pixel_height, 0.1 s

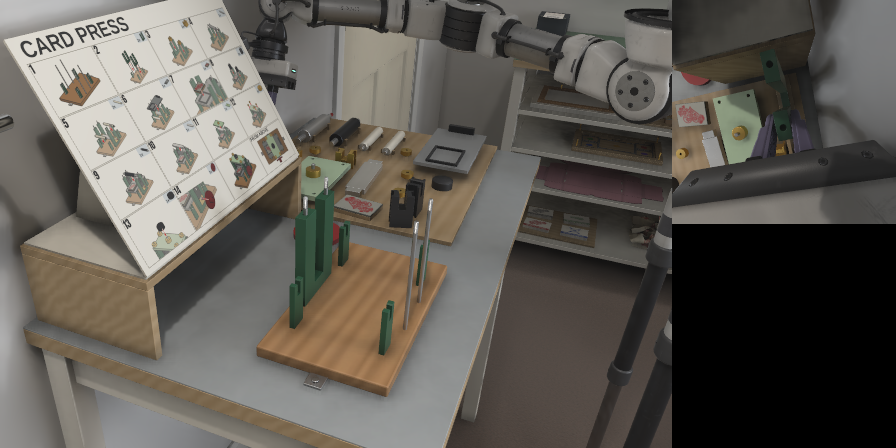R -135 423 1162, -13 93 -34, -93 0 37, 20. Base. Camera 550, 2 48 88, 100 -4 0

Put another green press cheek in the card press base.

R258122127500500500480 B500500500
